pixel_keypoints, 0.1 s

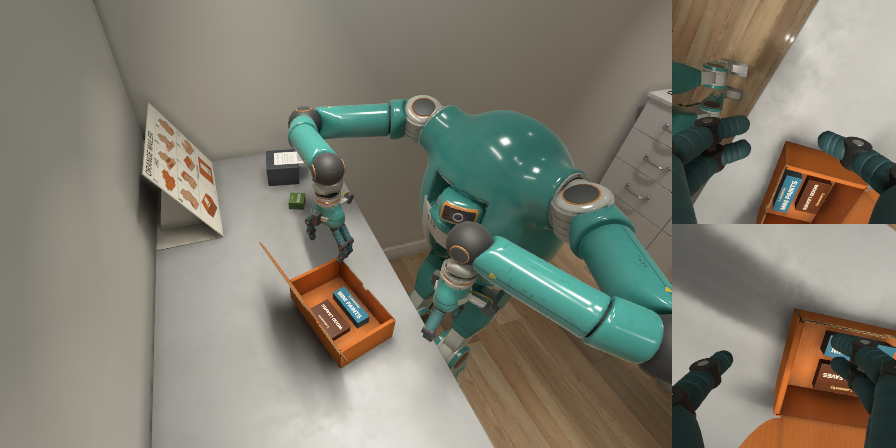R -20 55 988, -1 74 68, 75 45 -48, 88, tips 0 -56 146, 12 49 147, -12 51 147. L 215 204 790, -1 74 68, -66 50 -55, 56, tips 0 37 135, 12 -36 136, -12 -36 135. Base. Camera 831, 2 -74 -68

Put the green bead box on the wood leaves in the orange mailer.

R481457543467500533497521546t500507500i500497500m500496500 L616592501592667498613629503t500500500i500500499m500500500 B500500500
